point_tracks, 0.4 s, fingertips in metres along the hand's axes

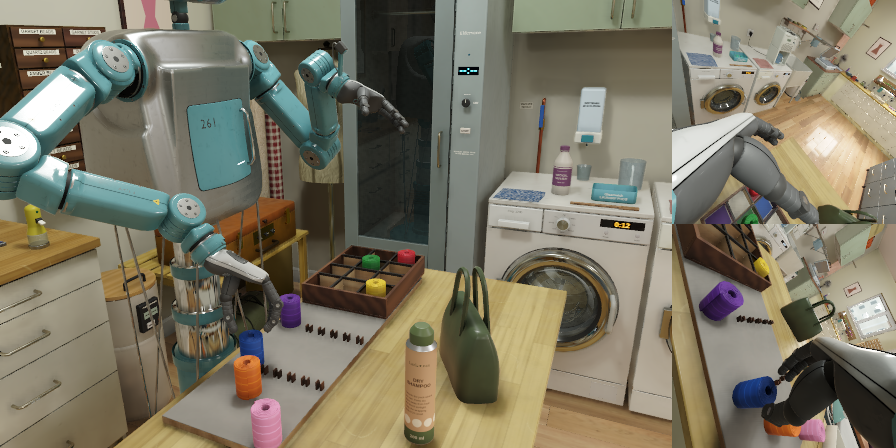R -150 177 951, 7 100 0, 100 -7 -3, 47, tips 15 16 125, 21 78 126, 4 78 126. L 111 -241 1237, 35 67 -65, -79 -16 -59, 96, tips 15 12 123, 21 -106 124, 4 -106 125. Base. Camera 551, -2 -95 -31
0: (244.9, 255.3, 0.952)
1: (230.9, 324.6, 0.952)
2: (268.7, 322.0, 0.950)
3 thumb: (0.015, 0.016, 0.125)
4 index: (0.021, 0.078, 0.126)
5 middle: (0.004, 0.078, 0.126)
10: (363.5, 90.9, 1.315)
11: (364.3, 110.7, 1.203)
12: (401.9, 124.4, 1.271)
13 thumb: (0.015, 0.012, 0.123)
14 index: (0.021, -0.106, 0.124)
15 middle: (0.004, -0.106, 0.125)
base: (0.000, 0.000, 0.000)

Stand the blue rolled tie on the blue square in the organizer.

0: (245.7, 267.2, 0.960)
1: (231.9, 335.8, 0.960)
2: (269.3, 333.3, 0.958)
10: (363.6, 90.8, 1.315)
11: (364.4, 110.6, 1.203)
12: (401.9, 124.4, 1.271)
